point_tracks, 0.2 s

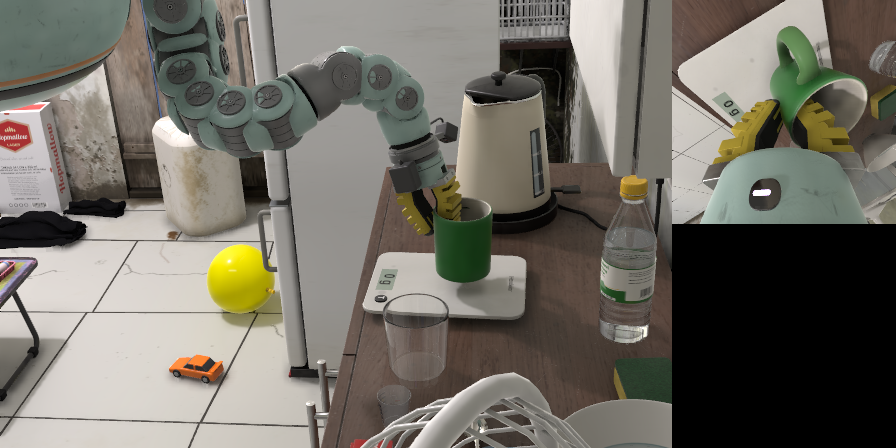R 141 -1 1284, 33 90 28, 82 -13 -55, 3. Camera 687, -7 -89 -44
0: (410.5, 141.8, 1.250)
1: (429.8, 223.1, 1.290)
2: (444.2, 221.1, 1.278)

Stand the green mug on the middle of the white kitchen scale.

0: (408.4, 139.8, 1.256)
1: (428.7, 220.5, 1.296)
2: (441.6, 218.6, 1.285)
